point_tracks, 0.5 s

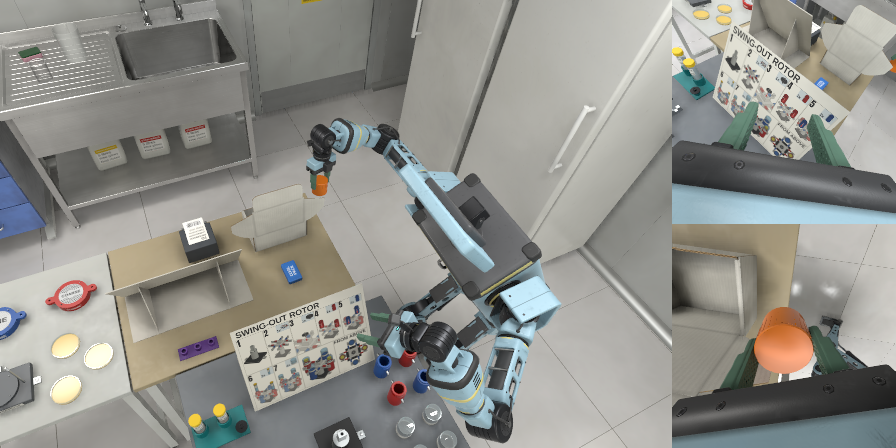R -62 -160 1767, -8 73 68, 71 -45 55, 59. L 86 272 1205, -72 -1 69, 53 -65 55, 61. Base. Camera 1483, 5 -62 -78
0: (320.8, 156.1, 1.685)
1: (311.6, 185.8, 1.745)
2: (326.4, 177.7, 1.788)
10: (405.6, 334.1, 1.122)
11: (375.2, 314.5, 1.227)
12: (360.1, 338.2, 1.183)
base: (0.000, 0.000, 0.000)

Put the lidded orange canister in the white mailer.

0: (289.3, 171.4, 1.674)
1: (284.3, 198.9, 1.748)
2: (295.5, 189.5, 1.783)
10: (405.5, 334.3, 1.122)
11: (375.1, 314.7, 1.227)
12: (360.0, 338.3, 1.182)
